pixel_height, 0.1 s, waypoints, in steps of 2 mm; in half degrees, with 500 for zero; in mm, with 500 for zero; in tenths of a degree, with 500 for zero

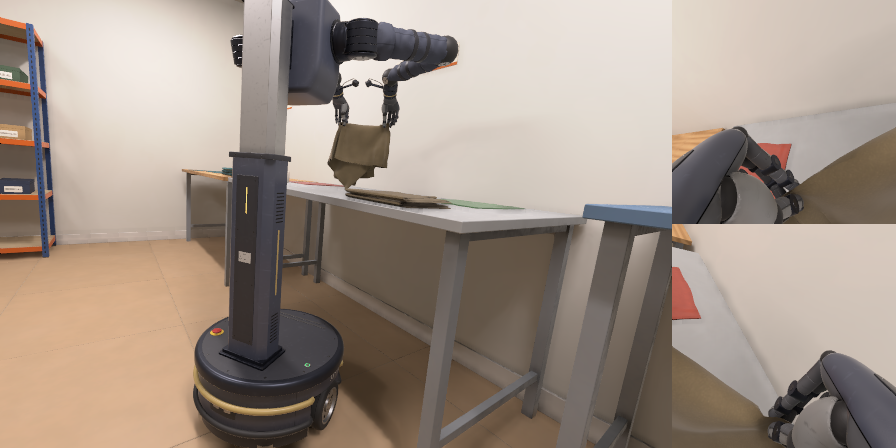R 220 -253 1589, -4 99 11, 33 -9 94, 0, tips 13 35 125, 21 49 125, 5 51 126, -13 48 122, -28 49 109. L 23 -254 1659, 10 99 6, -33 9 -94, 0, tips 19 -36 125, 22 -52 126, 5 -51 125, -13 -47 122, -27 -49 110. Base. Camera 879, 1 16 99, 100 -8 0

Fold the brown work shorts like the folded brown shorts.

R384124566500500499500t505534485i498482492m500490495r500500500 L343122568500500500499t500468485i496522490m500508496r500500500 B411499513
